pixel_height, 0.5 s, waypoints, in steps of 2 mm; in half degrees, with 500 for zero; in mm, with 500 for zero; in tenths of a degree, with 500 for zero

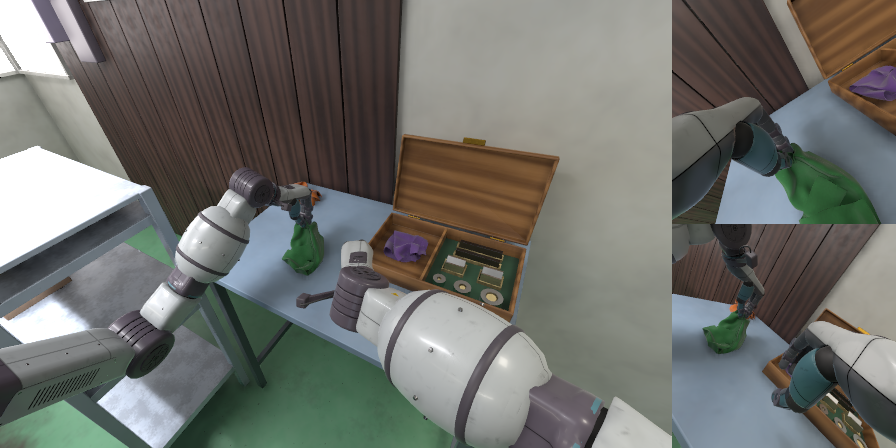R 6 561 512, 4 93 38, 11 -38 92, 38, tips 22 28 154, 30 87 155, 6 87 155. L -145 594 793, 9 99 13, -51 16 -85, 0, tips 21 -48 154, 30 -65 156, 5 -63 154. Base. Camera 1554, -5 61 79, 100 8 0

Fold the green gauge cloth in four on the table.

R355276497500500500501t500500500i500500500m500500500 L303218483501501499500t505464484i498526488m501511494 B500500500
